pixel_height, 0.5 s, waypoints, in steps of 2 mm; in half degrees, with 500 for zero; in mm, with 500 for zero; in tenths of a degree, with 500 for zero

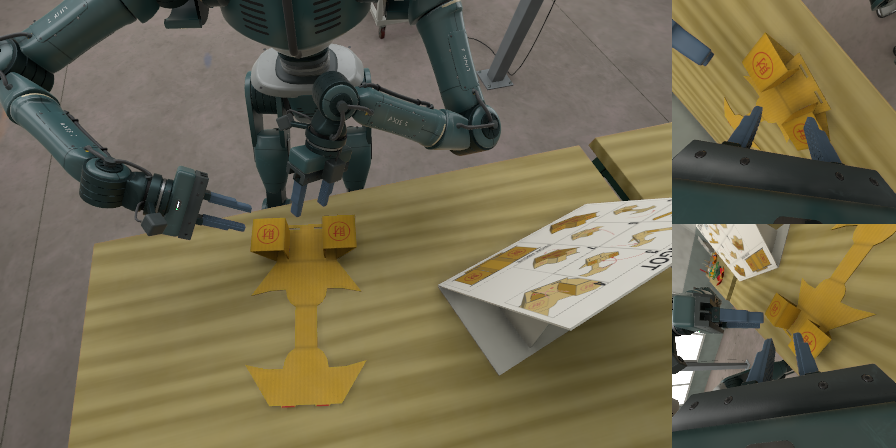R -182 519 288, 84 55 1, -37 59 -72, 27. L -59 540 328, -25 89 -39, 68 44 59, 59. Base. Camera 1469, -1 89 46, 100 2 0

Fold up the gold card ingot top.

R221218480544526496500 L302230467552441537500 B500500500
